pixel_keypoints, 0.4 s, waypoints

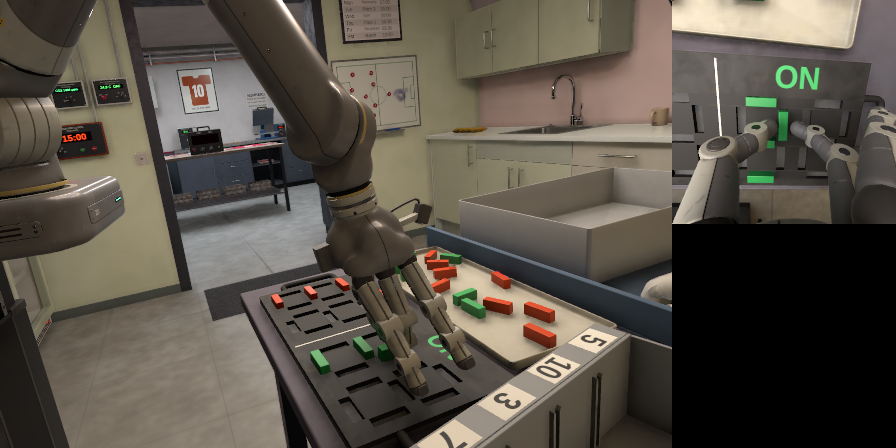R 75 145 577, 29 92 27, 36 15 -92, 17, tips 0 -21 176, 30 112 167, 0 19 178, -30 110 168. Camera 337, -11 -96 -24

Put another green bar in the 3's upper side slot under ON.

R535527500548643500563660493t500499500i500508493m500501500r500514490
